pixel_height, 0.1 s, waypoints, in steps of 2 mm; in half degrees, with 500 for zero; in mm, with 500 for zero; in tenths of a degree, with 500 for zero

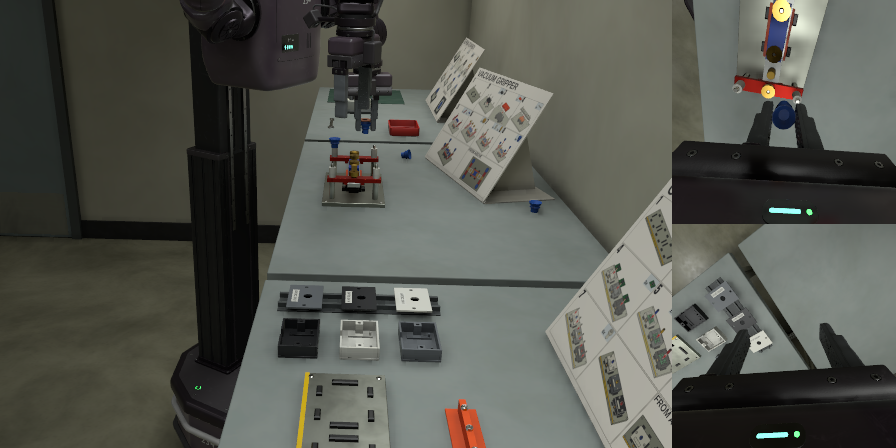R 34 236 1197, 0 100 0, 46 0 89, 79. L 76 354 1575, 1 100 0, 100 -1 9, 24. Base. Camera 1390, 1 36 93, 100 -2 0

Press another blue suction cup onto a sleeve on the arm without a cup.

R352105577500500500500 L344131511500508501499 B500500500
